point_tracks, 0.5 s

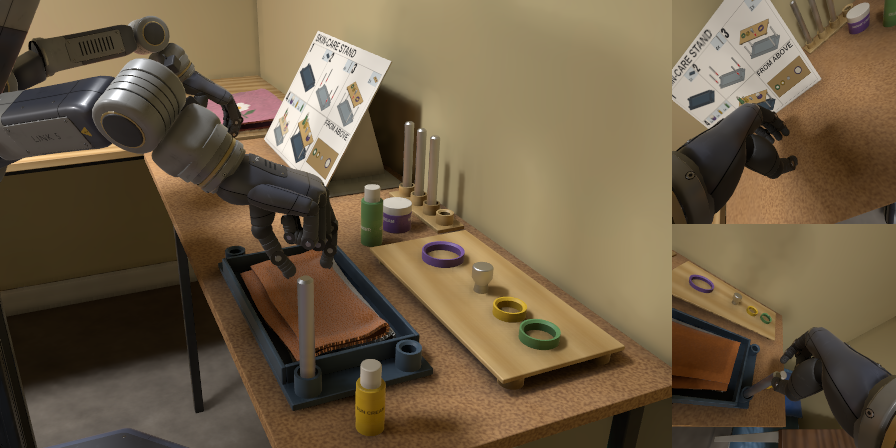R -32 40 737, 21 89 41, 97 -24 2, 15, tips 15 26 124, 15 67 126, 7 45 63, -10 43 57, -22 41 51. L -241 -175 1380, 0 91 41, -93 15 -32, 34, tips 15 -22 125, 21 -71 125, 4 -72 125, -13 -72 122, -28 -74 109. Base. Camera 521, -1 -91 -41
0: (279.1, 157.7, 0.688)
1: (290.2, 263.9, 0.737)
2: (321.3, 256.4, 0.738)
3: (0.015, 0.026, 0.124)
4: (0.015, 0.067, 0.126)
5: (0.007, 0.045, 0.063)
6: (-0.010, 0.043, 0.057)
7: (-0.022, 0.041, 0.051)
10: (211.5, 77.7, 1.330)
11: (202.9, 138.3, 1.371)
12: (229.3, 135.4, 1.388)
13: (0.015, -0.022, 0.125)
14: (0.021, -0.071, 0.125)
15: (0.004, -0.072, 0.125)
16: (-0.013, -0.072, 0.122)
17: (-0.028, -0.074, 0.109)
base: (0.000, 0.000, 0.000)

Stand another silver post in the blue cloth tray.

0: (319.8, 117.5, 0.777)
1: (324.2, 215.1, 0.828)
2: (359.7, 205.2, 0.831)
3: (0.015, 0.019, 0.124)
4: (0.015, 0.074, 0.126)
5: (0.007, 0.043, 0.073)
6: (-0.010, 0.041, 0.065)
7: (-0.021, 0.040, 0.058)
10: (211.6, 77.8, 1.331)
11: (202.9, 138.3, 1.371)
12: (229.3, 135.4, 1.389)
14: (0.021, -0.071, 0.126)
15: (0.004, -0.072, 0.126)
